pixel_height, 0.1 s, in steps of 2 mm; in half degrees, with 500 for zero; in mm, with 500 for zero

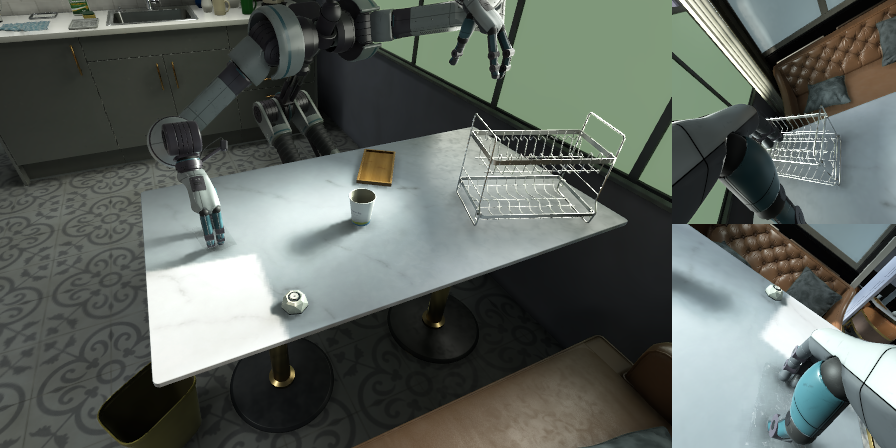R -318 663 802, 0 100 0, 39 0 -92, 53, tips 21 21 153, 30 94 154, 6 95 154. L 386 317 1109, 0 100 0, -62 0 78, 119, tips 22 14 152, 30 -130 154, 6 -130 154. Camera 1436, 1 62 78, 100 -1 0

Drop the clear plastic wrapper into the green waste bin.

R214232384500500500501t500500501i500500500m500500500 L474064559
